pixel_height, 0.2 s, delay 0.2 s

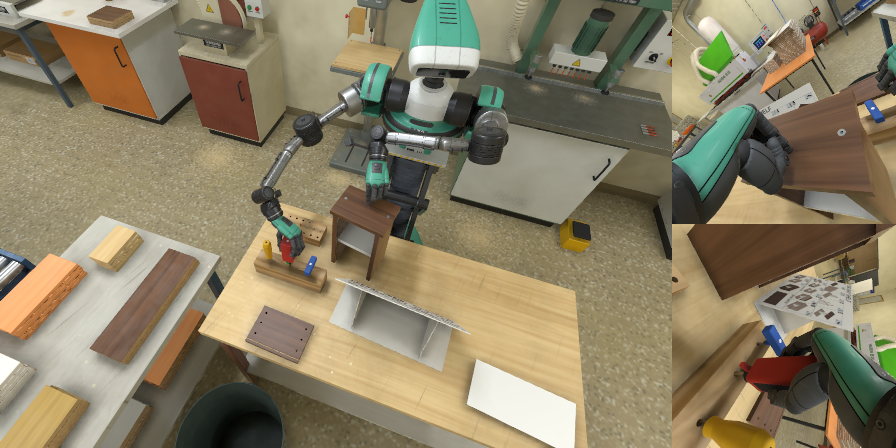R -137 1030 657, -13 89 -44, 97 2 -24, 38, tips 16 19 124, 21 72 126, 4 72 125, -12 68 121, -28 69 109. L 139 874 760, -3 95 -30, 9 30 95, 0, tips 21 -44 80, 17 -50 125, 6 -44 75, -10 -40 66, -22 -39 60. Base. Camera 1209, 2 80 60, 100 -3 0

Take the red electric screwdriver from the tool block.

R287238251500500500486t500513497i500492499m500497499r500499500l500501500 L368201332500500500500t501500500i499495501m500500500r500500500l500500500 B500500500
